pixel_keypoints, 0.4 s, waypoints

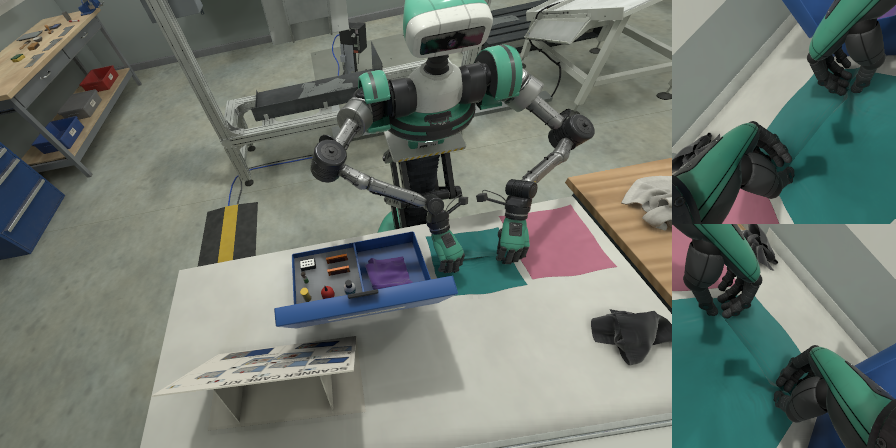R 365 125 996, 13 61 78, 41 68 -60, 6, tips 15 38 123, 21 58 124, 4 59 124, -12 57 122, -28 59 109. L 526 98 987, 14 61 78, 22 -79 57, 6, tips 16 -38 123, 20 -58 124, 4 -60 124, -12 -57 122, -28 -59 109. Base. Camera 1781, -14 -61 -78

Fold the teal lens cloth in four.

R617526500607551504614563499t500496501i500502501m500501501r500498500l501498500 L673512501661538504662551499t499504501i501498501m500500500r500503500l500502500 B500500500
